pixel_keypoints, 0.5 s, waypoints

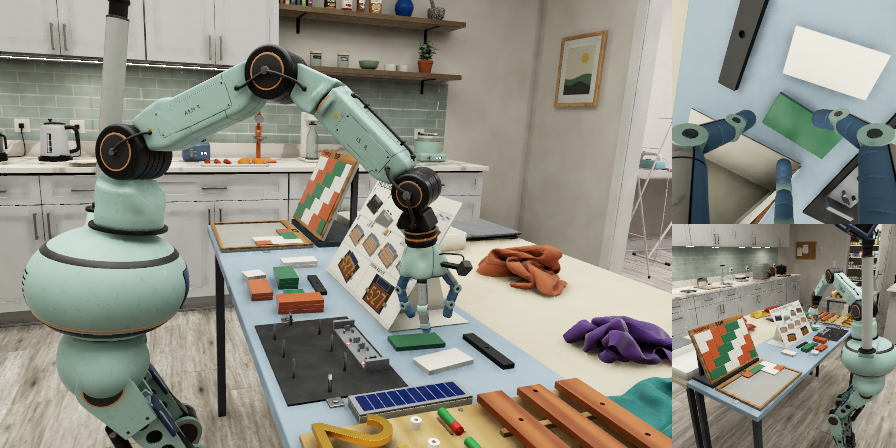R 178 178 974, 13 96 26, -96 19 -21, 64, tips 0 -40 146, 35 20 146, -34 20 146. Base. Camera 1232, 3 -98 -21

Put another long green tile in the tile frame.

R585574503612651503569668502t500500499i500500500m500500500 B500500500
